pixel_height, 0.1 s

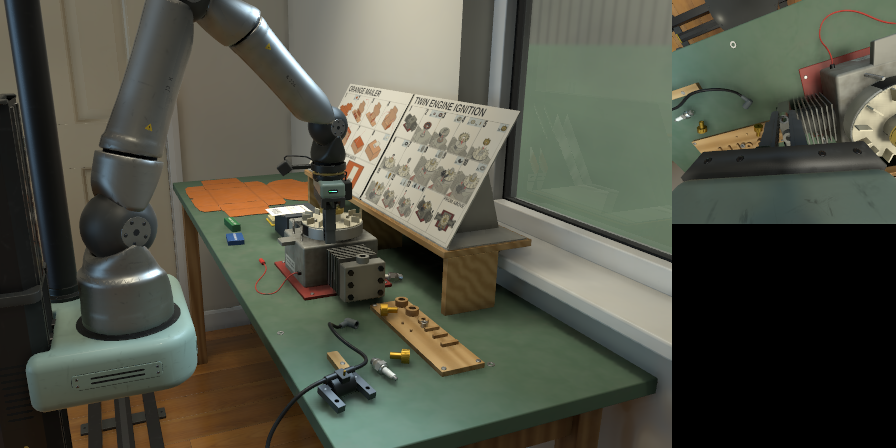R -15 382 1182, 0 100 0, -17 0 99, 13. Base. Camera 539, 0 29 96, 100 0 0

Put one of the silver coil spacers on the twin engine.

R317222169500478500488 B500500500
